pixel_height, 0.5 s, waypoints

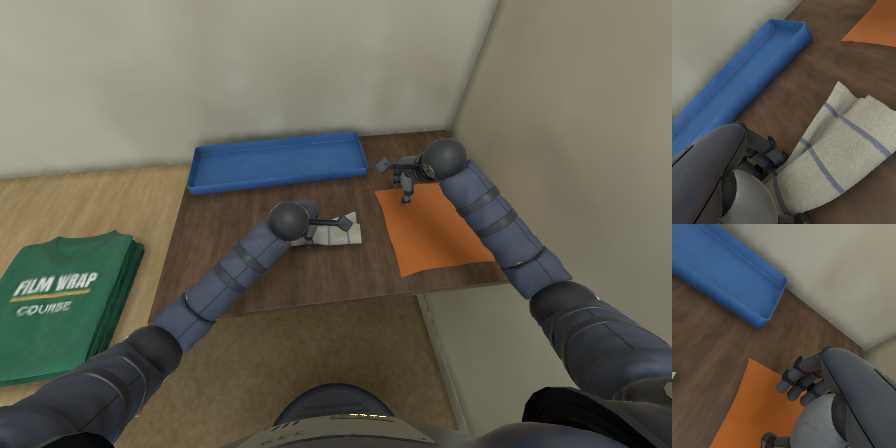R 167 513 482, 0 100 0, -6 0 100, 42, tips 15 18 124, 21 75 126, 4 75 126, -13 76 121, -28 78 110. L -65 590 412, 0 100 3, -5 3 -100, 38, tips 14 -14 125, 21 -68 126, 4 -67 126, -13 -66 121, -27 -68 109. Base. Head -5 53. Camera 605, 0 80 60, 100 0 0

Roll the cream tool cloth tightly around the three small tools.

R400192092500500500500t500500500i500500500m500500500r500500500l500500500 L310232012500500500477t501483498i499511498m500507498r500510500l500509500 B500500501 E502498
